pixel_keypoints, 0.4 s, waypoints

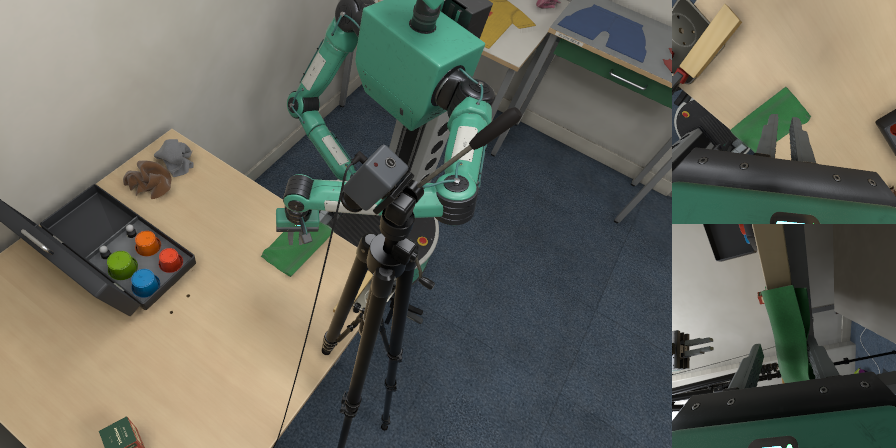R -57 -2 1748, -57 68 -45, -6 52 85, 55. L -112 44 1434, -11 57 81, -99 1 -14, 16. Base. Camera 1418, 11 -58 -81

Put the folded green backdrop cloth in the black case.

R504458502486483502485500502 L461484500 B500500500
